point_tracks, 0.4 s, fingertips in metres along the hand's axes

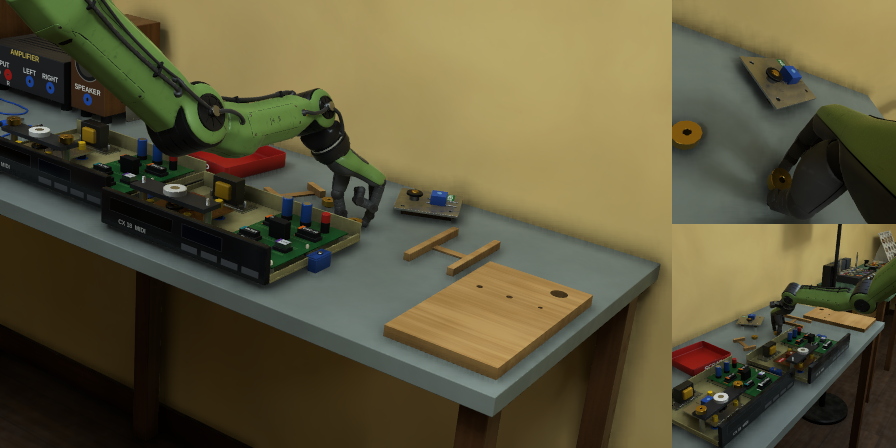R 33 -7 1884, -8 93 36, 94 -5 34, 10, tips 15 29 124, 15 64 125, 7 45 62, -10 43 56. Base. Camera 682, 8 -93 -37
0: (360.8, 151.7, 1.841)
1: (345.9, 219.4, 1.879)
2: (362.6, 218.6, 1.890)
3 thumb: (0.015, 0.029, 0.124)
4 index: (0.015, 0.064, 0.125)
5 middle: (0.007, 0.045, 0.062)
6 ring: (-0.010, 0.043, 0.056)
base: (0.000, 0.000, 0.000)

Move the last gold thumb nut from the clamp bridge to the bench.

0: (361.0, 152.1, 1.841)
1: (343.8, 219.8, 1.878)
2: (364.8, 218.9, 1.891)
3 thumb: (0.015, 0.024, 0.124)
4 index: (0.016, 0.071, 0.125)
5 middle: (0.007, 0.044, 0.065)
6 ring: (-0.010, 0.042, 0.058)
